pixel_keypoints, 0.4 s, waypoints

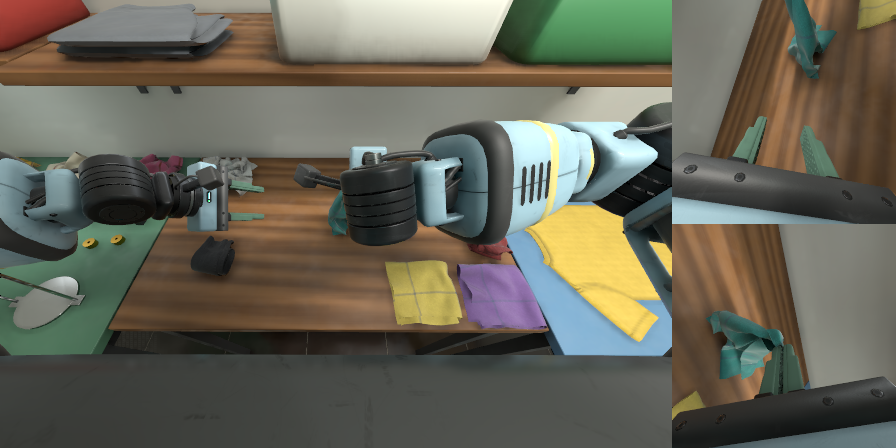R 44 -81 422, 1 -28 96, 0 -96 -28, 2. L -165 -43 464, 57 0 82, 1 100 -1, 45. Base. Head 0 54. Camera 1275, 0 -58 -81

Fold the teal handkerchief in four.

R523446493517440493517428497 L356459500419490500419444500 B500500500 E500500
